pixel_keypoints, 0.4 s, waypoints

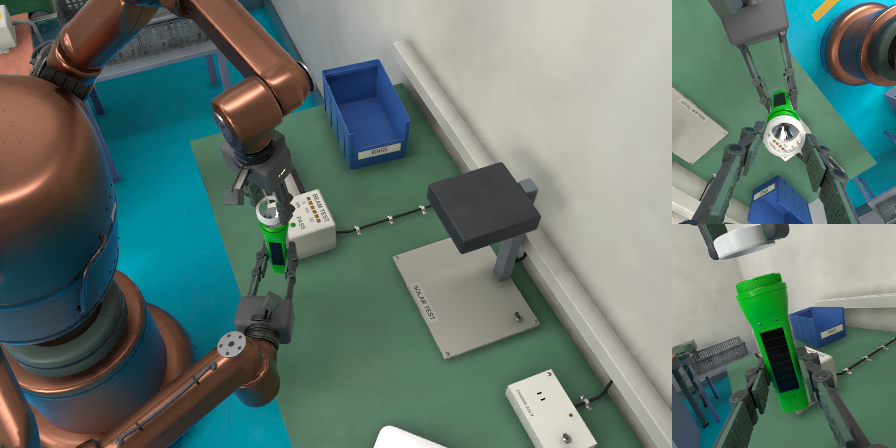R -109 55 1271, 10 -74 66, 99 6 -8, 35. L -113 -33 1154, 4 45 89, -81 -50 29, 51. Camera 1950, -3 -61 -79

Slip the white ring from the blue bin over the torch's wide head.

R432619500437542499447542501 L426428513419475506452485517
